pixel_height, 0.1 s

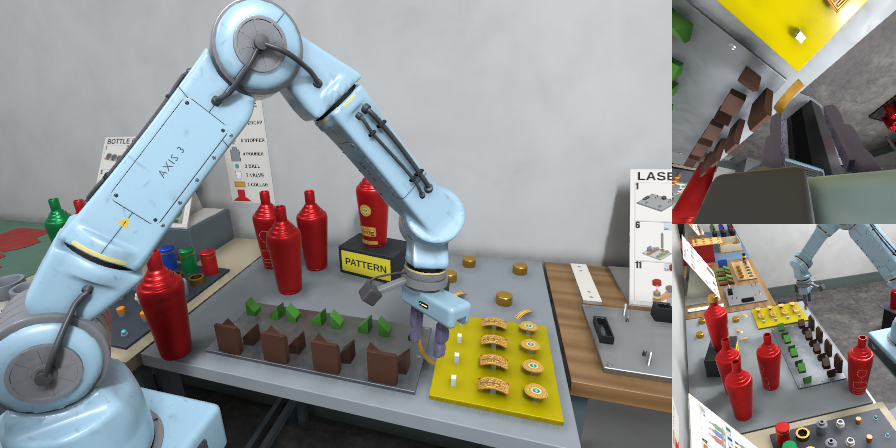R 102 395 548, -11 99 -6, 54 1 -84, 40. Base. Camera 500, -3 34 94, 100 8 0

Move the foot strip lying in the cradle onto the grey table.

R413322102490527519500 B500500500
